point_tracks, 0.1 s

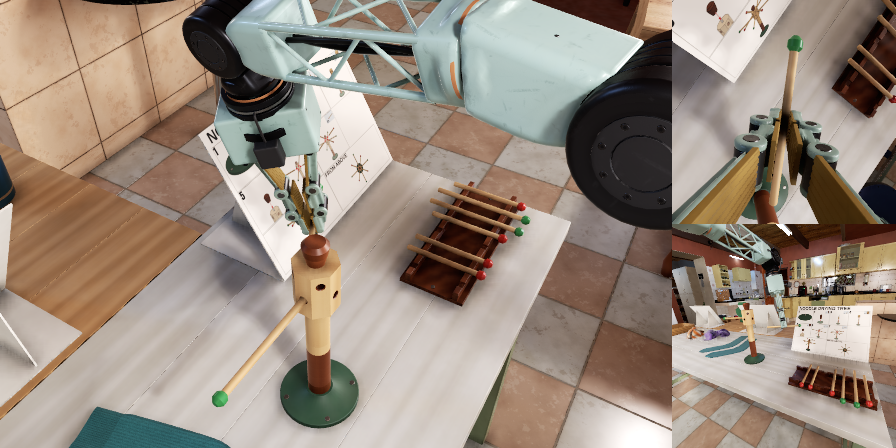R -39 -11 991, 23 63 74, 97 -13 -20, 8. Camera 856, 0 -74 -67
0: (287.0, 161.1, 0.902)
1: (300.9, 217.2, 0.994)
2: (318.6, 214.7, 0.988)

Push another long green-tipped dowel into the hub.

0: (258.1, 167.8, 0.858)
1: (276.9, 221.7, 0.954)
2: (289.6, 216.5, 0.954)
